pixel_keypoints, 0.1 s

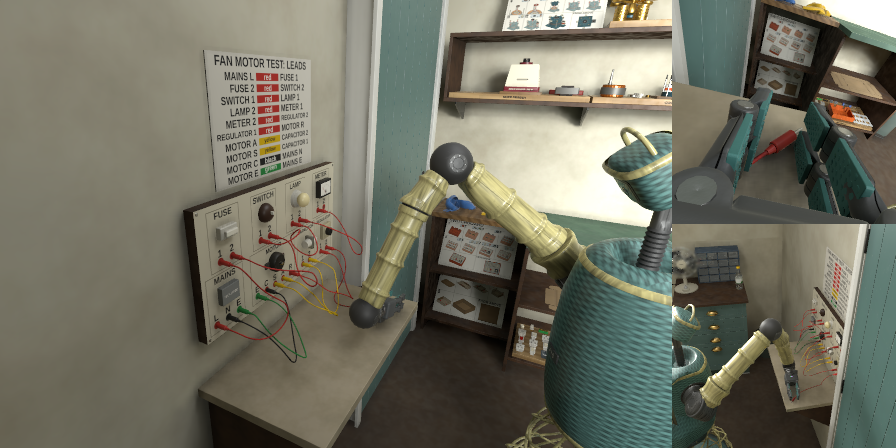R 195 253 1329, 50 0 87, 85 20 -49, 34. Base. Camera 1500, 2 -94 -34

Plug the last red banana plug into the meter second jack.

R543622501554611495559614507 B500500500
